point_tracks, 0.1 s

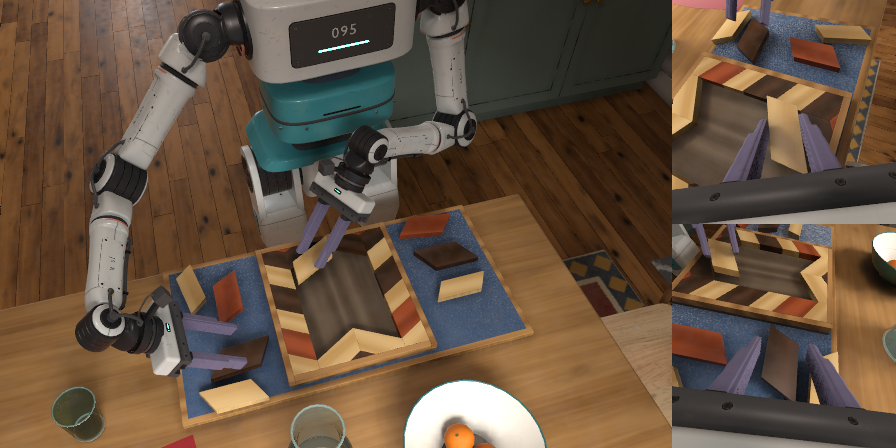R -191 226 1168, 71 24 67, 34 71 -62, 65. L -50 64 1301, -44 85 29, -71 -53 47, 43. Base. Camera 1105, -1 -65 -76
0: (176.0, 337.1, 1.088)
1: (227.0, 326.1, 1.194)
2: (238.0, 363.9, 1.142)
10: (336.5, 204.3, 1.267)
11: (300.5, 245.8, 1.316)
12: (321.5, 262.5, 1.286)
base: (0.000, 0.000, 0.000)

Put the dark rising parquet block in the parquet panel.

0: (176.1, 337.2, 1.088)
1: (227.1, 326.3, 1.194)
2: (238.1, 364.1, 1.142)
10: (334.4, 205.7, 1.274)
11: (300.2, 248.4, 1.319)
12: (318.0, 262.3, 1.295)
